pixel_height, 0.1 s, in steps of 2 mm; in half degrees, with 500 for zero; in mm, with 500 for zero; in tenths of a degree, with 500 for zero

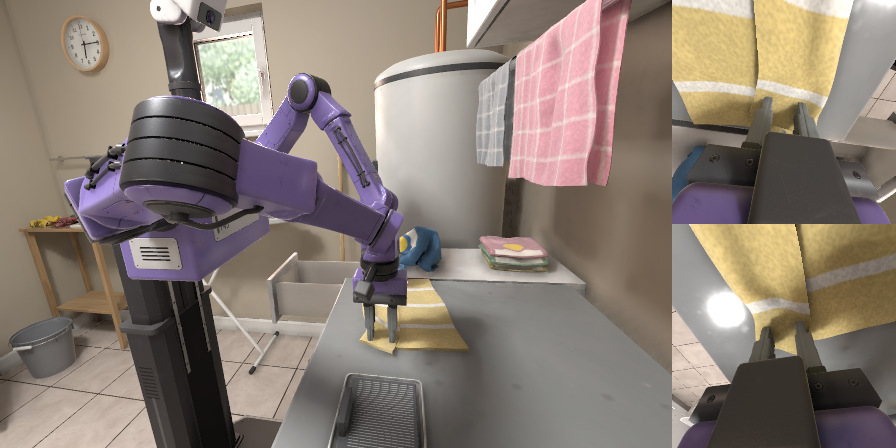R 65 352 512, 0 100 0, 97 0 -23, 30. L 98 352 738, 1 100 0, -97 1 23, 30. Base. Camera 1222, -2 25 97, 100 6 0

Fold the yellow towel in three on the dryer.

R381332435500500500500 L381279435500500501500 B500500500
